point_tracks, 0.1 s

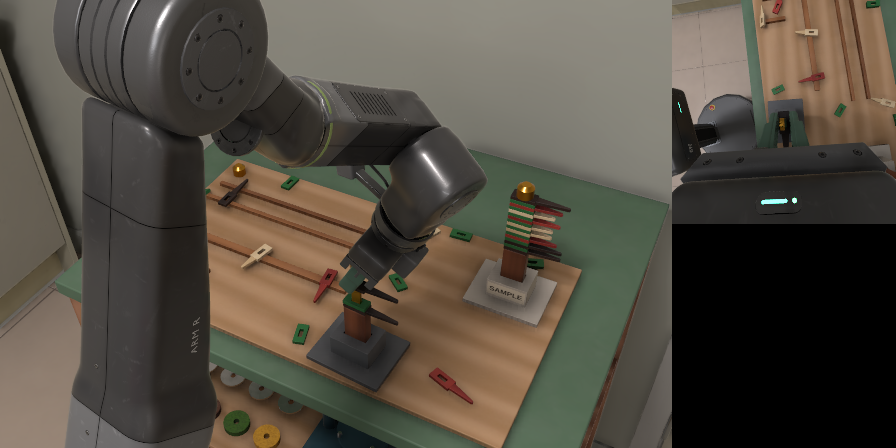R 24 66 953, -37 50 78, 54 -57 62, 15. Base. Camera 1655, -4 -75 -66
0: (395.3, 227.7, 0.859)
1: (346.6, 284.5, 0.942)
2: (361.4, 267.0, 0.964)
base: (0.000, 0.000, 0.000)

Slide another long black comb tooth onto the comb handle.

0: (395.4, 243.1, 0.874)
1: (350.8, 293.8, 0.962)
2: (359.0, 283.9, 0.974)
